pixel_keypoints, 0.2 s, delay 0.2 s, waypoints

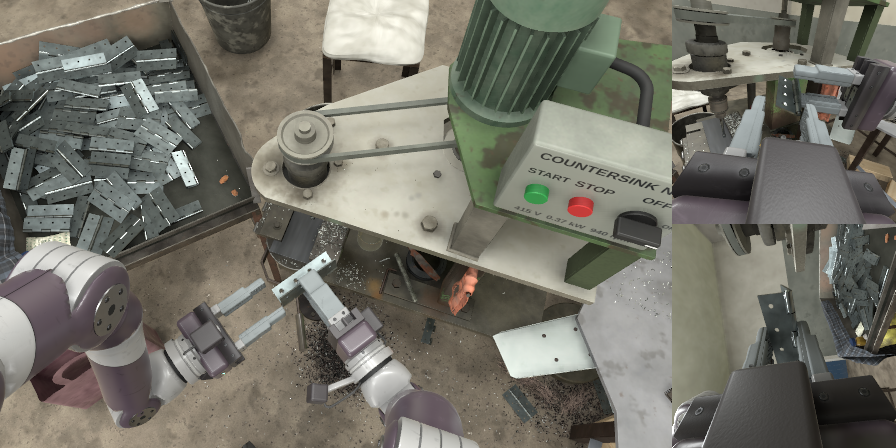R -37 90 768, -60 -74 29, -3 38 92, 30. L -102 114 766, 79 -55 25, 60 76 -24, 42. Camera 1665, 0 -40 -92

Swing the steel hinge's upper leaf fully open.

R524687500474586519475591482 L357683501432623515420595487
